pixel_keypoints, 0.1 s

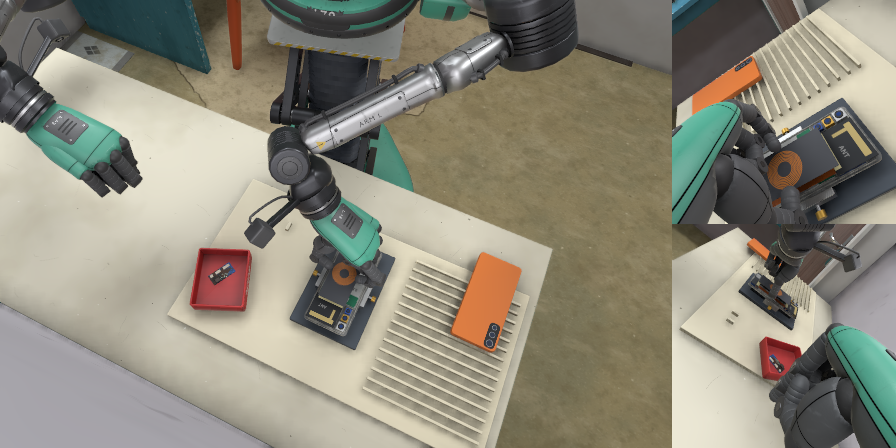R -291 -66 682, 16 51 85, 88 31 -35, 0, tips 21 44 80, 18 47 124, 6 44 74, -10 40 67, -23 39 60. L 13 76 717, -8 55 83, -89 -41 18, 22, tips 17 -21 107, 17 -72 107, 6 -44 68, -10 -41 61, -22 -40 55. Base. Camera 720, 2 -43 -90

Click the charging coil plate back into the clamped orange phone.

R246344500t500500500i500501501m500500500r500500500l500500500 L516512504496567503518583504t500498499i501502500m500500500r500500500l501499500
